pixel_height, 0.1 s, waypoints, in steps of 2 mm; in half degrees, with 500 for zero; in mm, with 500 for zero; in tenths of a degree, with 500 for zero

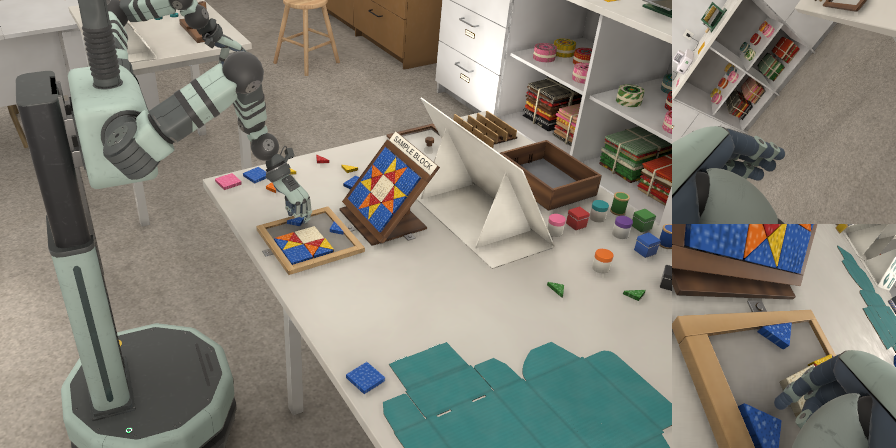R -94 1051 1533, 0 100 1, 75 0 -66, 26, tips 12 12 104, 13 63 105, 5 36 61, -8 34 54. L -314 879 2086, -1 100 0, -86 -1 -50, 81, tips 13 10 103, 18 -89 104, 3 -89 105, -11 -90 102. Base. Camera 1929, 0 57 82, 100 0 0

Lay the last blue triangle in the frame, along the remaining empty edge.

R297206451500500500499t500502501i500501499m500500502r500500501 L232068525500501499500 B500501500
